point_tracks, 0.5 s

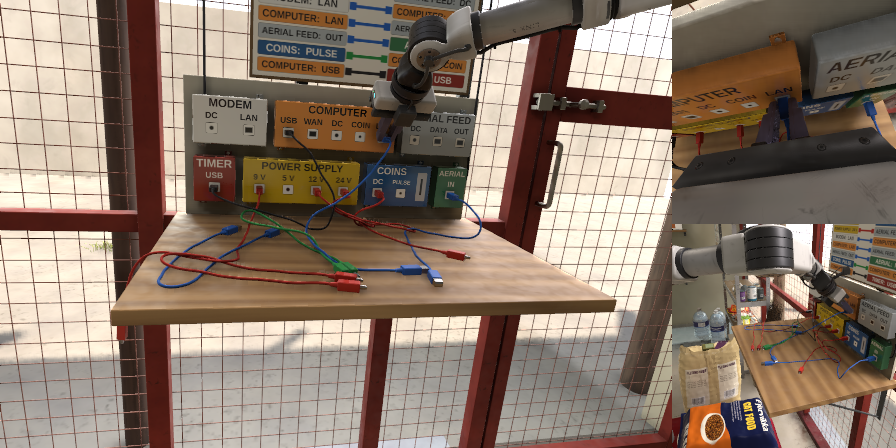R 102 -182 868, -20 46 87, 98 2 22, 14. Base. Camera 231, 7 -96 -26
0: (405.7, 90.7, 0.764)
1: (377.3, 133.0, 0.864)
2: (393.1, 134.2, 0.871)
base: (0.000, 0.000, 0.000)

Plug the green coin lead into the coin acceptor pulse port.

0: (406.5, 89.1, 0.760)
1: (370.5, 130.9, 0.857)
2: (400.4, 133.2, 0.871)
